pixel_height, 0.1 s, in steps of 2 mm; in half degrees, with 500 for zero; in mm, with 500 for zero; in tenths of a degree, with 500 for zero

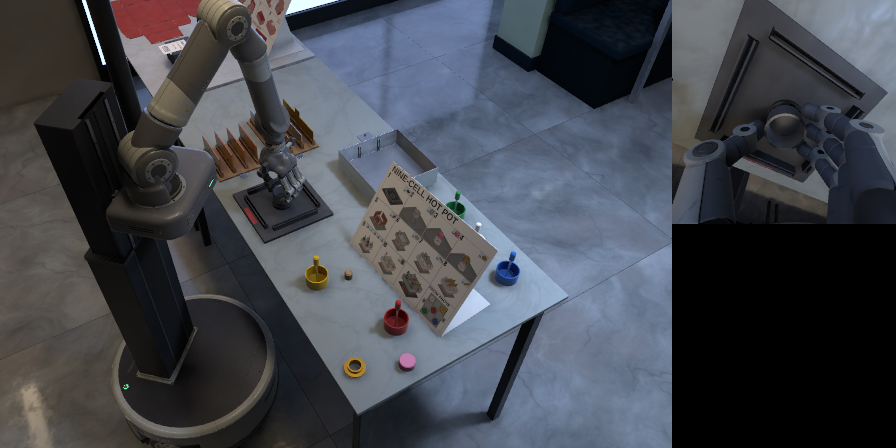R -183 1331 1413, 2 100 -1, 85 -2 -52, 50, tips 0 -36 176, 30 30 177, 0 37 178, -30 30 177. Base. Camera 2199, 0 73 69, 100 0 0

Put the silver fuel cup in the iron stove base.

R280190432501500500485t500505499i500501500m500493499r500501500 B500500500
